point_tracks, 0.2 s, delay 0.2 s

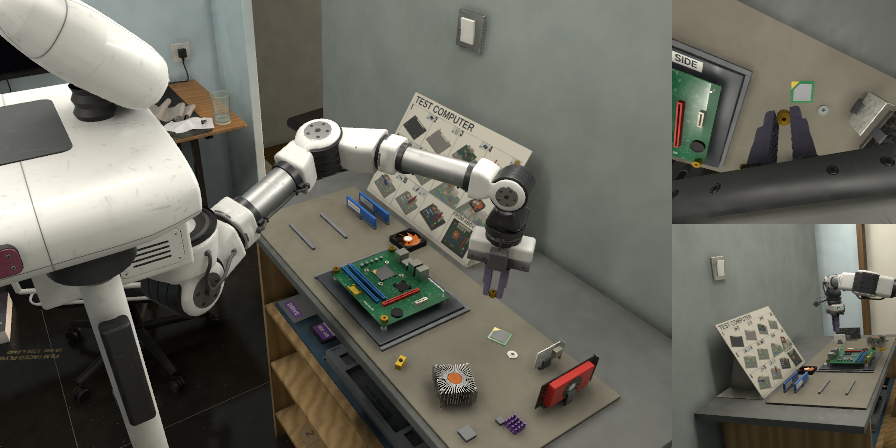R 302 125 1108, 1 83 55, 92 21 -33, 15. Base. Camera 827, 0 -84 -55
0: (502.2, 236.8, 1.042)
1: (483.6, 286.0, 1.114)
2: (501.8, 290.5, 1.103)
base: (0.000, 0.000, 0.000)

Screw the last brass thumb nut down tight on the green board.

0: (468.5, 229.6, 1.083)
1: (456.7, 280.3, 1.148)
2: (465.9, 278.5, 1.152)
